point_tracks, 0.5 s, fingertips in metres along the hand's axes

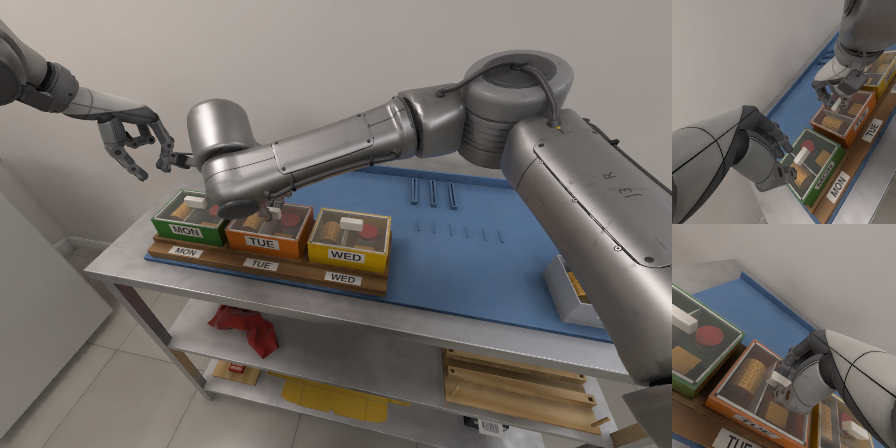R -133 -25 588, 1 76 65, 24 -63 74, 10, tips 17 39 132, 25 65 134, 7 65 134, -11 44 66. L -325 -99 513, 0 74 67, -57 55 -61, 21, tips 15 -32 135, 25 -69 136, 7 -69 136, -11 -44 71. Base. Head 0 42. Camera 485, 0 -74 -67
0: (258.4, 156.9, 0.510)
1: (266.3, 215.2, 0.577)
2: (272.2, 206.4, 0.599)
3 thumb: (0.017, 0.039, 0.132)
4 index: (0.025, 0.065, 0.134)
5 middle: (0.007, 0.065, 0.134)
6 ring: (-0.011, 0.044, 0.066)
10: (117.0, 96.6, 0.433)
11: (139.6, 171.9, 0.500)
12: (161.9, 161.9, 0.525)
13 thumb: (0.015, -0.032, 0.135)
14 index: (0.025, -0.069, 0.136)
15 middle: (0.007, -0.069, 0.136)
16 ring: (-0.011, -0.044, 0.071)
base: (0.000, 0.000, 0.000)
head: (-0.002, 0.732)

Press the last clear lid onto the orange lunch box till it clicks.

0: (257.4, 152.5, 0.505)
1: (265.5, 211.9, 0.571)
2: (271.6, 203.1, 0.593)
3 thumb: (0.016, 0.039, 0.132)
6 ring: (-0.011, 0.045, 0.062)
10: (116.8, 96.5, 0.432)
11: (139.5, 171.9, 0.500)
12: (161.7, 162.0, 0.524)
13 thumb: (0.015, -0.033, 0.134)
14 index: (0.025, -0.069, 0.135)
15 middle: (0.007, -0.069, 0.135)
16 ring: (-0.011, -0.043, 0.072)
